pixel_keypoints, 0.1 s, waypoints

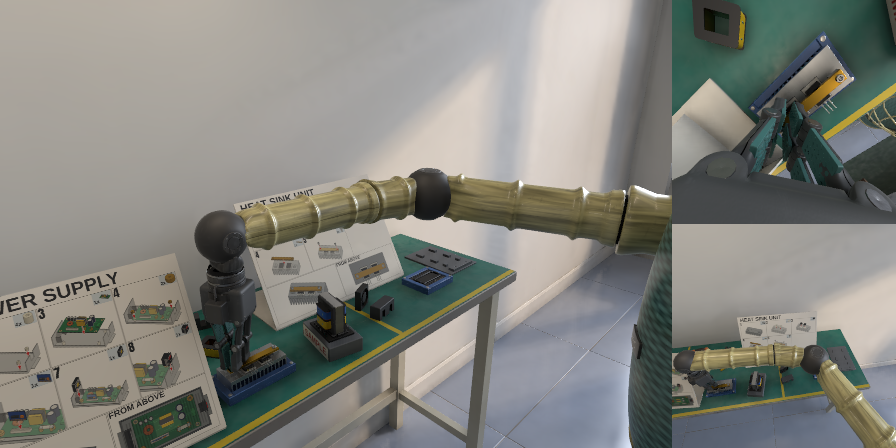R -183 238 832, 2 94 33, 95 9 -31, 8. Base. Camera 566, -2 -94 -33

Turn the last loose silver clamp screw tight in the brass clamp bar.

R393607499395693499405697499 B500500500
